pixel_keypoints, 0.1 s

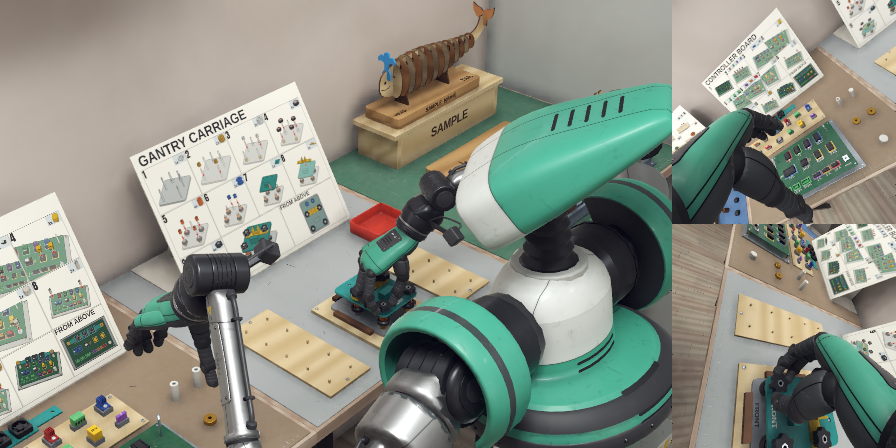R 83 137 1950, 2 84 54, -93 20 -29, 17, tips 14 31 124, 24 64 125, 6 63 125, -10 40 63, -21 39 56. L -205 181 1497, 1 85 53, 73 36 -58, 96, tips 15 12 123, 21 -106 124, 4 -106 125, -13 -107 122, -28 -104 102. Base. Camera 2065, -1 -85 -53

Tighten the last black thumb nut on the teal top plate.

R547531500553616498541618502t504522492i498488496m500491496r500500498l500500498 L339591500 B500500500
